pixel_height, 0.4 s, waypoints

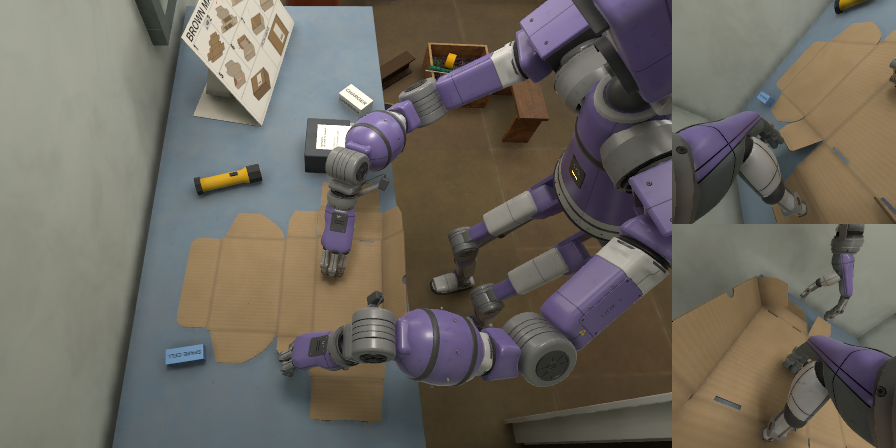R 45 932 406, -1 100 -1, -17 -1 -99, 84, tips 14 -4 124, 21 96 126, 4 95 125, -12 98 122. L -2 876 151, 9 98 -16, 99 -11 -12, 85, tips 15 4 124, 19 -97 125, 4 -97 125, -12 -97 122. Base. Camera 948, 3 89 46, 100 -4 0

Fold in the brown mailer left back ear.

R340253009500500499498t501502501i500499500m500502500r500500500 L316346079500535503499t500500500i505501500m500500500r500500500 B500500500
